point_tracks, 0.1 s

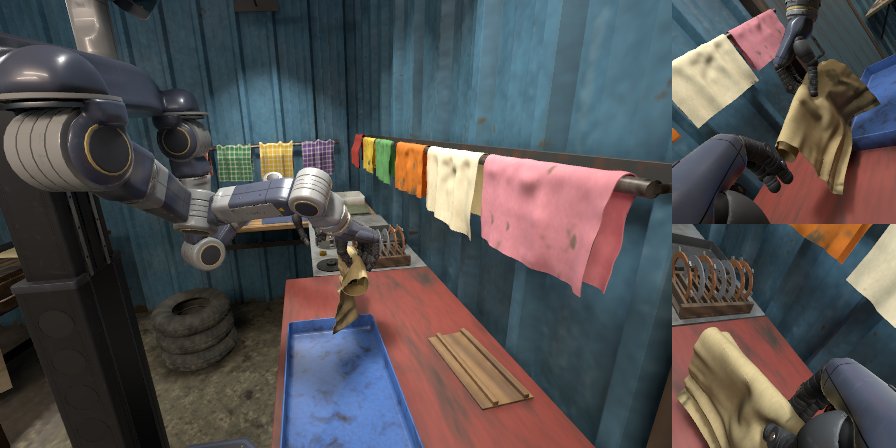R 39 92 724, 2 89 45, 77 -30 56, 0, tips 23 46 121, 15 61 125, 4 52 123, -13 52 122, -27 54 109. L -65 45 940, 35 94 -2, -64 25 73, 52, tips 15 -13 124, 24 -80 125, 7 -81 125, -10 -40 66, -21 -39 60. Base. Camera 1290, -5 -96 -29
0: (352.4, 215.9, 0.669)
1: (348.8, 265.7, 0.718)
2: (355.4, 262.4, 0.729)
3: (0.023, 0.046, 0.121)
4: (0.015, 0.061, 0.125)
5: (0.004, 0.052, 0.123)
6: (-0.013, 0.052, 0.122)
7: (-0.027, 0.054, 0.109)
10: (298.4, 199.9, 0.942)
11: (305.6, 240.9, 0.966)
12: (320.1, 235.5, 0.914)
13: (0.015, -0.013, 0.124)
14: (0.024, -0.080, 0.125)
15: (0.007, -0.081, 0.125)
16: (-0.010, -0.040, 0.066)
17: (-0.021, -0.039, 0.060)
base: (0.000, 0.000, 0.000)

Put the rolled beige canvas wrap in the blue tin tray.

0: (352.2, 215.1, 0.670)
1: (348.6, 264.8, 0.718)
2: (355.2, 261.5, 0.730)
3: (0.021, 0.074, 0.104)
4: (0.020, 0.036, 0.116)
5: (0.005, 0.046, 0.120)
10: (298.3, 199.8, 0.943)
11: (305.6, 240.8, 0.967)
12: (320.1, 235.3, 0.914)
15: (0.006, -0.080, 0.125)
base: (0.005, -0.058, -0.002)
